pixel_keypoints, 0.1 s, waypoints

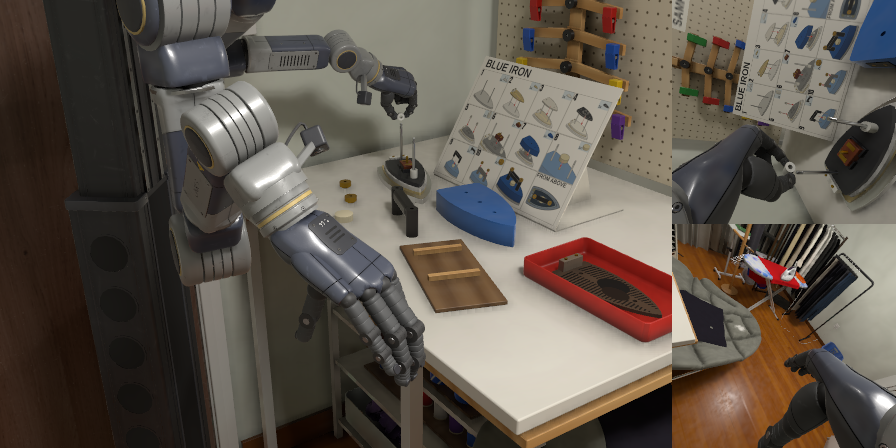R 20 116 727, 4 91 41, 87 16 -46, 96, tips 15 -12 123, 21 106 124, 4 106 125, -13 107 122, -28 104 102. L 143 -246 1697, 9 53 84, -98 18 -1, 2, tips 15 -35 125, 16 -61 126, 7 -44 66, -10 -41 58, -21 -41 53. Base. Camera 1441, -4 -91 -41

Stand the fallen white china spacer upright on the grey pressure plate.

R516510500468659499576701500 L560273503560335500565332500t500495498i501507497m500500500r500500500l500500500 B500500500
